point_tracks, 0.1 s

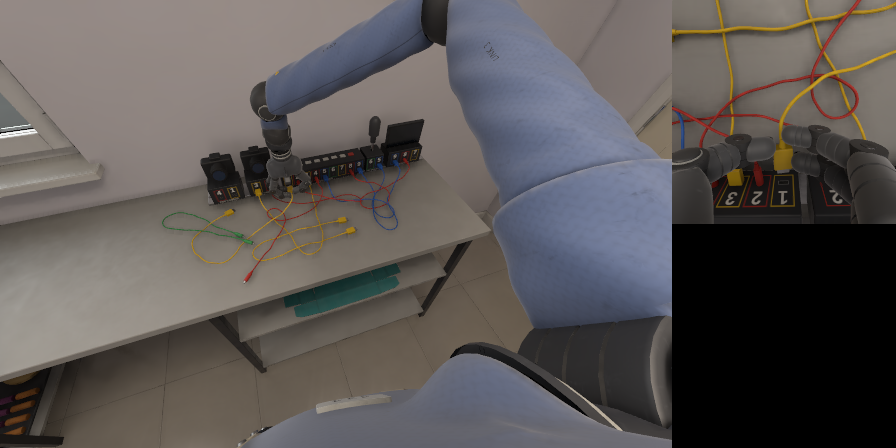R -165 -113 945, 0 55 84, -98 16 -11, 10, tips 0 -20 159, 15 7 161, -15 19 161. Base. Head -19 49. Camera 710, 0 -66 -76
0: (284.2, 168.0, 0.844)
1: (293.7, 191.4, 0.946)
2: (285.4, 192.6, 0.943)
3: (0.000, -0.020, 0.159)
4: (0.015, 0.007, 0.161)
5: (-0.015, 0.019, 0.161)
base: (0.000, 0.000, 0.000)
head: (-0.325, 0.851)

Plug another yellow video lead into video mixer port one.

0: (284.7, 166.0, 0.877)
1: (292.4, 189.0, 0.978)
2: (287.2, 189.9, 0.976)
3: (0.000, -0.011, 0.155)
4: (0.015, 0.000, 0.157)
5: (-0.015, 0.011, 0.157)
